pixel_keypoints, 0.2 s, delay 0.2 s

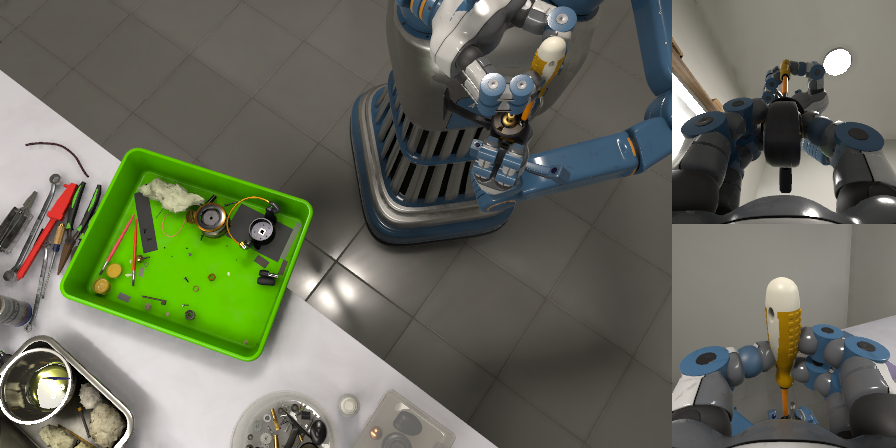R 195 -143 504, 68 69 -25, -70 71 3, 12, tips 0 -17 106, 15 18 109, -15 16 109. L 213 -111 646, -21 -23 -95, 41 -90 12, 22, tips 0 23 115, 16 -22 116, -14 -23 117. Camera 901, 0 -31 -95

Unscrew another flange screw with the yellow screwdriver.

R596190497707263502695289499t500511491i499491495m500494497 L668409497688351491666363504t500484491i489512494m507515492
